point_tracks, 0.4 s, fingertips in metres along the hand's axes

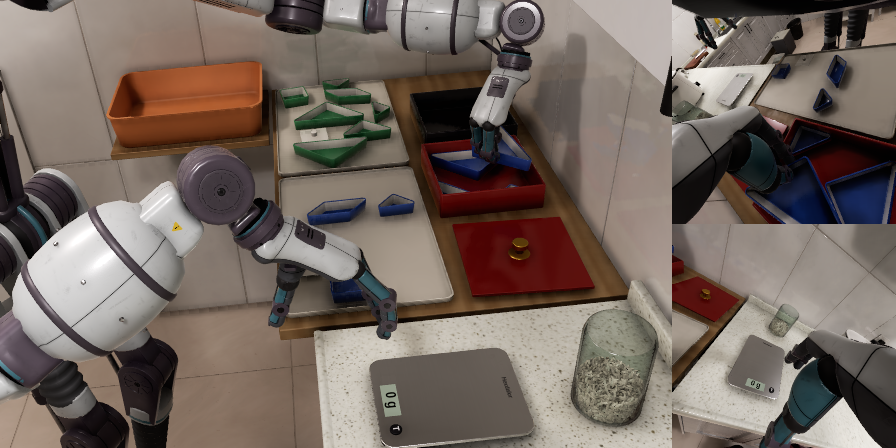R -8 124 969, 6 81 58, 99 1 -12, 119, tips 21 -14 152, 30 130 154, 6 130 155. L 311 -149 1471, 17 71 69, 50 -66 56, 0, tips 21 -47 153, 34 -65 155, 8 -67 154. Base. Camera 864, -6 -81 -58
0: (322.6, 244.0, 0.900)
1: (277.3, 315.0, 0.977)
2: (381.4, 317.6, 0.961)
3 thumb: (0.021, -0.014, 0.152)
4 index: (0.030, 0.130, 0.154)
5 middle: (0.006, 0.130, 0.155)
10: (488.5, 99.8, 1.388)
11: (491.6, 145.8, 1.477)
12: (487.9, 151.8, 1.466)
13 thumb: (0.021, -0.047, 0.153)
14 index: (0.034, -0.065, 0.155)
15 middle: (0.008, -0.067, 0.154)
base: (0.000, 0.000, 0.000)

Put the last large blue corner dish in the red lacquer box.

0: (322.1, 244.1, 0.899)
1: (276.9, 315.1, 0.976)
2: (381.1, 317.6, 0.960)
10: (498.6, 94.4, 1.403)
11: (503.3, 139.9, 1.490)
12: (498.3, 145.6, 1.481)
13 thumb: (0.024, -0.065, 0.146)
14 index: (0.032, -0.056, 0.151)
15 middle: (0.008, -0.060, 0.150)
